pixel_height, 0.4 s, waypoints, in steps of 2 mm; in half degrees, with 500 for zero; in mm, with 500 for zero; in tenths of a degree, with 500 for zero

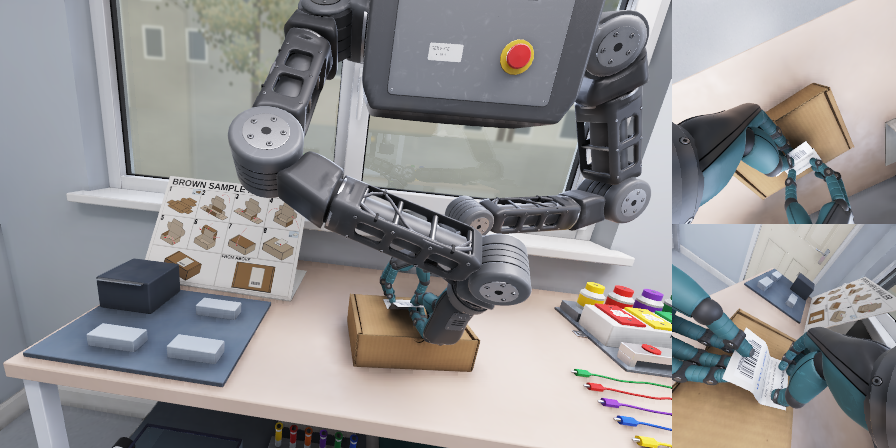R 179 322 596, 0 100 0, -99 0 13, 31, tips 15 23 125, 21 70 125, 4 70 125, -12 70 121. L 186 301 519, -14 30 95, 2 -95 30, 0, tips 16 -36 124, 22 -49 125, 4 -49 125, -12 -47 122. Base. Camera 1230, 2 27 96, 100 -9 0

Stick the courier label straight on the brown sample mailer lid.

R402299452500500500499t501503500i500500500m500503501 L416308465500500500520t499505500i500482499m500482500r500488500 B500500500
